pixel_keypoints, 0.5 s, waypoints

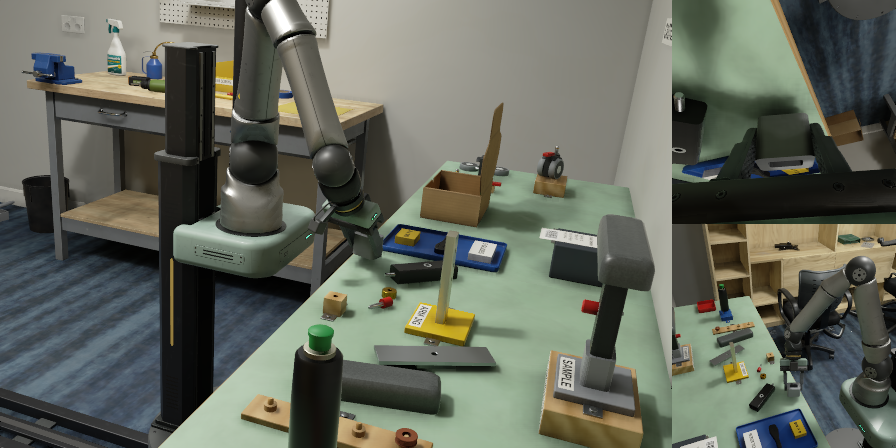R 60 43 1391, 29 67 68, -78 -25 58, 53. Base. Camera 520, 7 -95 -32

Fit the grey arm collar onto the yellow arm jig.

R529424440558508425542492432
